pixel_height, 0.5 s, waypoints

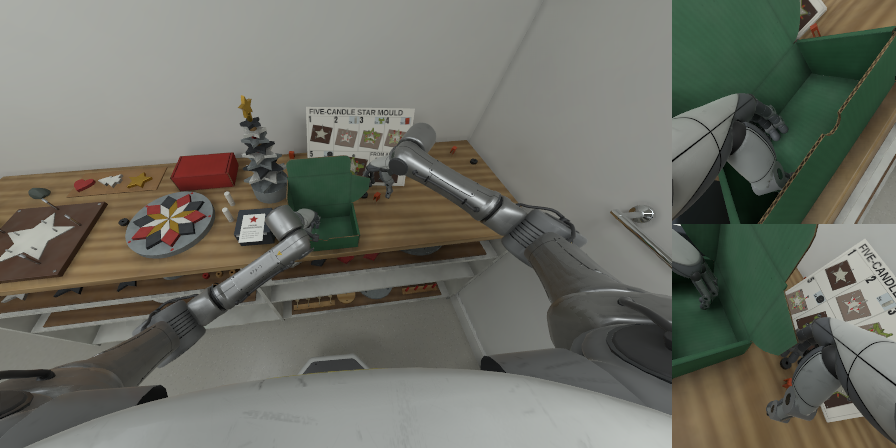R 143 555 558, 9 99 -10, -66 14 74, 69, tips 12 8 134, 25 93 135, 6 93 135, -11 94 132. L -91 675 453, 0 100 1, -29 0 -96, 60, tips 13 -14 133, 25 -93 135, 7 -89 135, -11 -94 131. Base. Head -4 53. Camera 693, 0 80 60, 100 0 0

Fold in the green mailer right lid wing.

R372198134495516514499t500500500i500499500m500499501 L310235009499499500501t499501500i500503500m500497500r500500500 B500500500 E501500
